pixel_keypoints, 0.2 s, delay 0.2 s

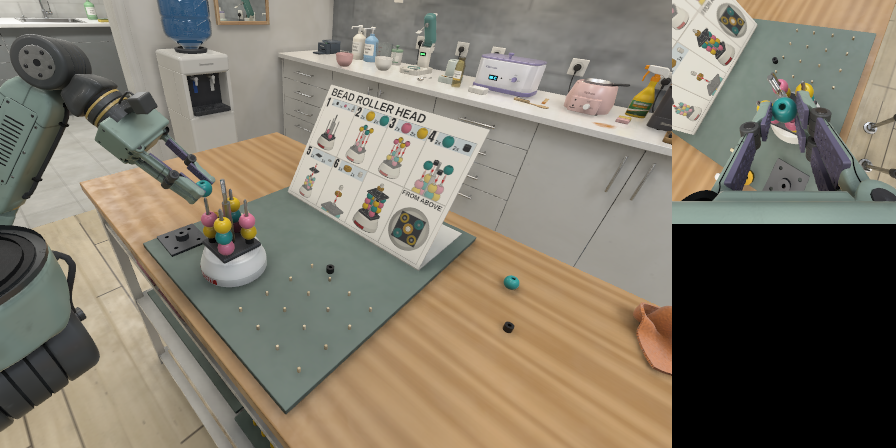R -234 -68 560, 67 64 37, -33 71 -63, 27. Base. Camera 470, 6 -82 -57

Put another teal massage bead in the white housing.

R303382528371447523357470529 B500500500
